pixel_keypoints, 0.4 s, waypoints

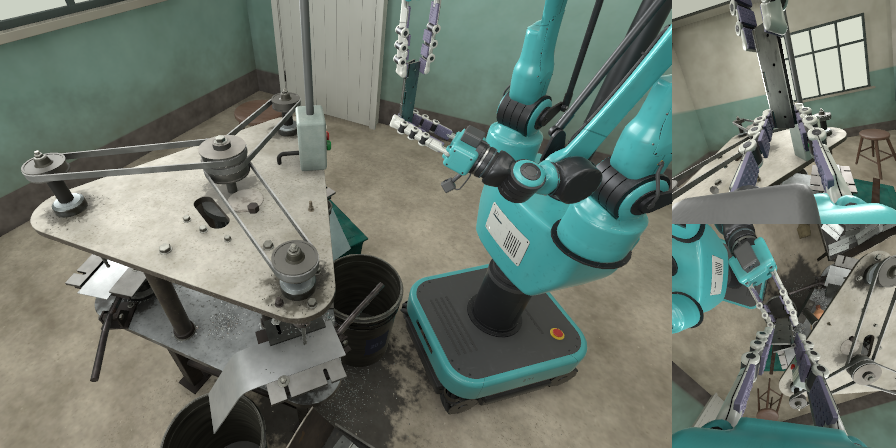R 141 -293 685, 1 74 68, -94 23 -24, 32. L 140 -212 767, -84 -51 18, 50 -59 64, 31. Camera 1458, 0 -73 -68

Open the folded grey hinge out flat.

R587148492590260484564260503 L621384499572337495563349503
